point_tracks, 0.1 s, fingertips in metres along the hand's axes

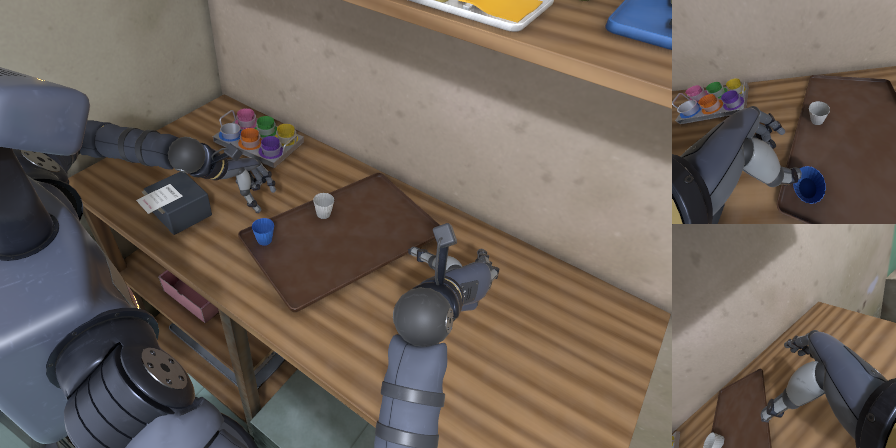R 188 51 792, -13 -30 94, 98 8 16, 96, tips 15 -12 123, 21 106 124, 4 106 125, -13 107 122, -28 104 102. L -169 -64 1129, 42 75 51, -37 66 -66, 40, tips 15 -9 125, 15 -85 126, 6 -43 74, -10 -40 66, -22 -39 59. Base. Camera 863, 3 -70 -71
0: (478.0, 284.5, 0.679)
1: (414.7, 251.5, 0.783)
2: (480.8, 256.2, 0.802)
3 thumb: (0.015, -0.012, 0.123)
4 index: (0.021, 0.106, 0.124)
5 middle: (0.004, 0.106, 0.125)
6 ring: (-0.013, 0.107, 0.122)
7 little: (-0.028, 0.104, 0.102)
10: (236.6, 154.3, 1.068)
11: (257.4, 204.1, 1.109)
12: (269.3, 188.3, 1.148)
13 thumb: (0.015, -0.009, 0.125)
14 index: (0.015, -0.085, 0.126)
15 middle: (0.006, -0.043, 0.074)
16 ring: (-0.010, -0.040, 0.066)
17 little: (-0.022, -0.039, 0.059)
base: (0.000, 0.000, 0.000)

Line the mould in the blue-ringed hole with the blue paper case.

0: (478.1, 284.6, 0.679)
1: (414.7, 251.5, 0.783)
2: (480.8, 256.3, 0.802)
10: (234.8, 163.7, 1.044)
11: (253.3, 215.5, 1.082)
12: (267.9, 199.9, 1.120)
15 middle: (0.006, -0.044, 0.074)
